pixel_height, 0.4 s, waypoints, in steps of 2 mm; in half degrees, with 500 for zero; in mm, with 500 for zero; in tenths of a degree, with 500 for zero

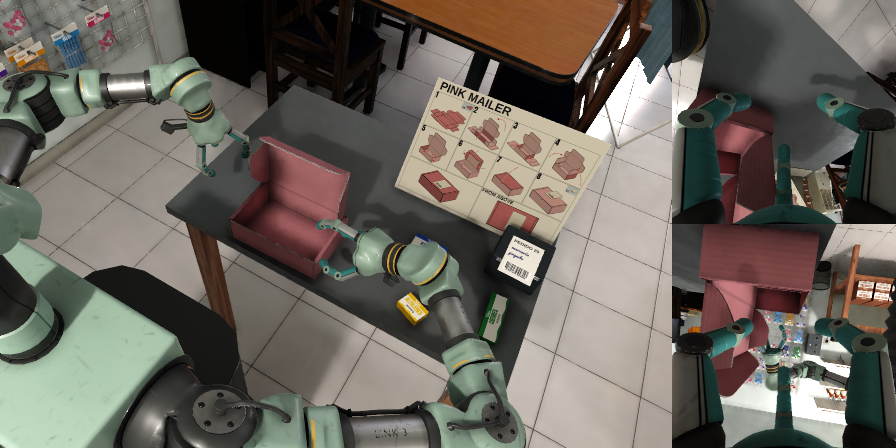R 51 807 566, -72 46 53, -69 -32 -65, 78, tips 0 -47 147, 41 24 147, -41 24 147. L -208 817 807, 17 98 14, -55 -3 84, 83, tips 0 50 146, 43 -25 146, -43 -25 146. Base. Camera 1753, 6 80 60, 100 -7 0

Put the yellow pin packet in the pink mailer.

R329240475500500499501t500500500i500500500m500501500 L220154469500500499501t500499500i500500500m500500500 B512487503
